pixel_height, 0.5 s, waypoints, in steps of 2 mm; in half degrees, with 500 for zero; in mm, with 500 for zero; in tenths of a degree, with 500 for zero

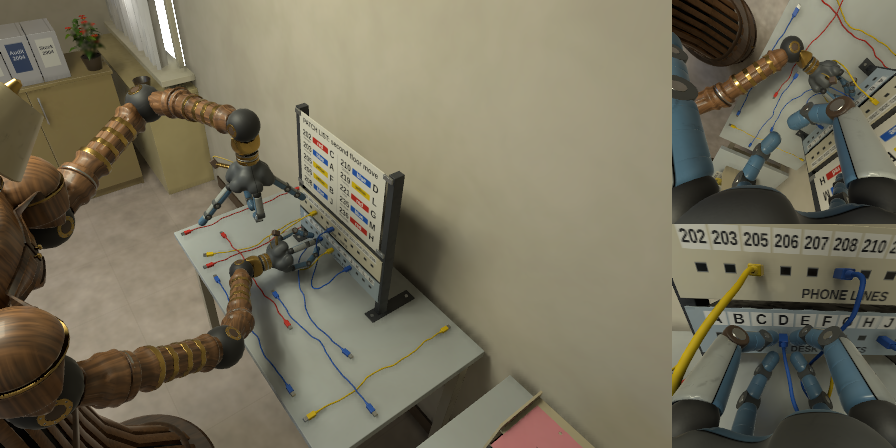R -68 1164 1243, 83 2 55, 39 68 -62, 31, tips 0 -24 179, 24 0 179, 0 27 179, -24 0 179. L -220 851 1028, 0 100 0, -41 0 91, 20, tips 0 20 162, 146 0 157, 0 -20 162, -146 0 157. Base. Camera 2049, 1 65 76, 100 -2 0

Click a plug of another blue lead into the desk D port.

R311242442498500503507t500496499i504500500m499503499r496500500 L254212599500500500500t500500499i500500500m500501500r500500500
